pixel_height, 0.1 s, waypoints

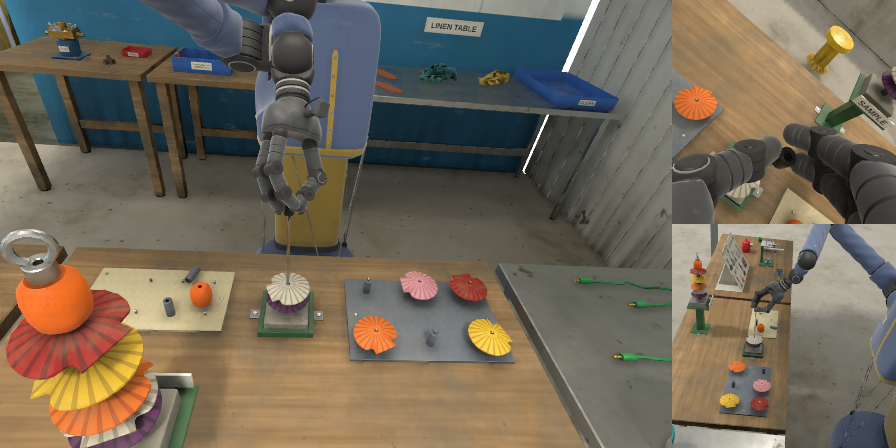R -42 357 535, 8 72 -69, -79 -38 -49, 4, tips 0 -14 176, 15 9 176, -15 17 178. Base. Camera 655, 5 60 80, 100 -9 0

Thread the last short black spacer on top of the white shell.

R292203293500500499496t500506498i500500500m500490497 B500500500
